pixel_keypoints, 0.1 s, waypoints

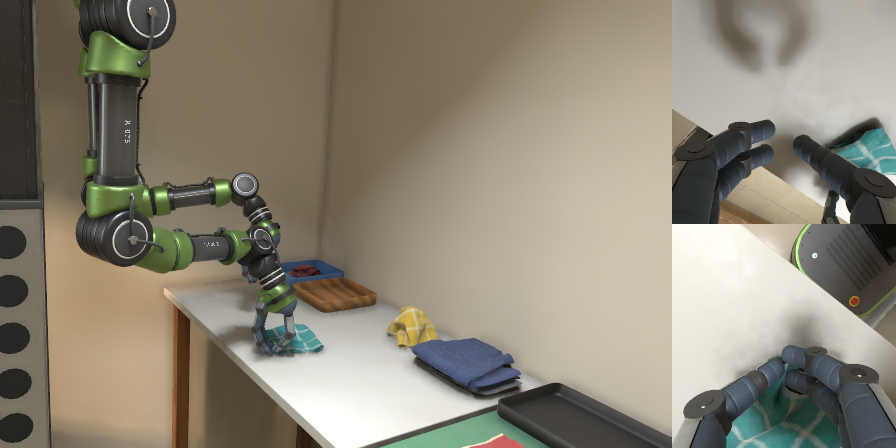R -145 278 1373, -12 97 22, -95 -18 26, 0, tips 0 -8 145, 12 7 146, -12 7 146. L -202 141 1576, -12 99 3, 95 12 -30, 15, tips 0 16 145, 12 -16 147, -12 -15 147. Base. Camera 1376, 6 -98 -20

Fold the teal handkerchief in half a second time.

R441604500440680500432677500t500500500i500500500m500500500 L428511499429581499415577500t500500500i500500500m500499500 B500500500
